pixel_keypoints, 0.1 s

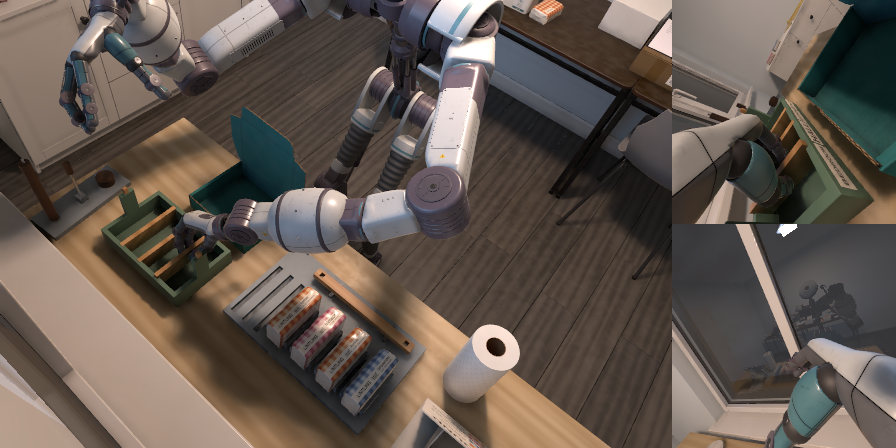R -363 -207 893, 50 85 15, -64 48 -60, 119, tips 21 -14 152, 30 130 154, 6 130 155. L -383 72 1347, -47 71 52, 72 65 -24, 7, tips 21 -45 152, 33 -73 155, 9 -73 153. Camera 1230, 11 -58 -81

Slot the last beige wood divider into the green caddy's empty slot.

R252228501t500500500 L369493505356545506352538504t502490497i499506498m500505498
